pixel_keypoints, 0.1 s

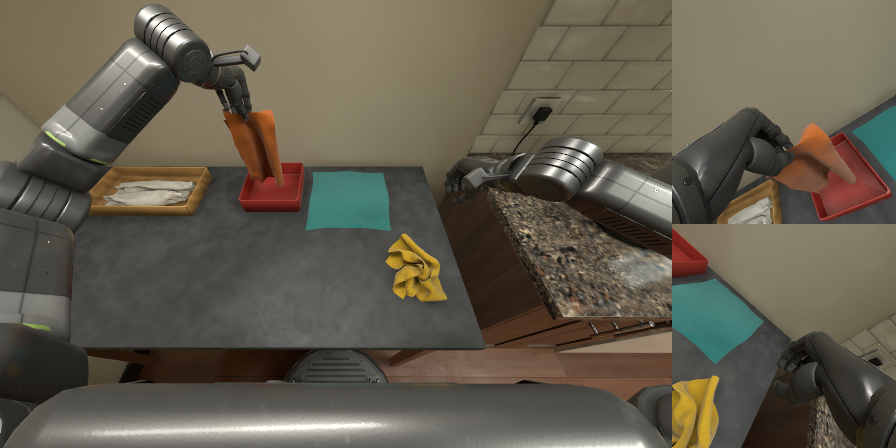R 287 -72 543, -2 49 87, -13 -87 48, 22, tips 15 29 124, 21 65 125, 4 65 125, -13 65 122, -28 67 109. L -223 -276 552, 0 42 91, -1 91 -42, 0, tips 15 -36 124, 21 -51 126, 2 -50 125, -13 -47 122, -28 -49 110. Base. Head 0 53. Camera 593, 0 -60 -80

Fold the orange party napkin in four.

R646399495621467493613443499t500500500i500501501m500500500r500500500l500500500 L387253494408336496409328496t504464482i498521490m503510495r500500500l500500500 B512496500
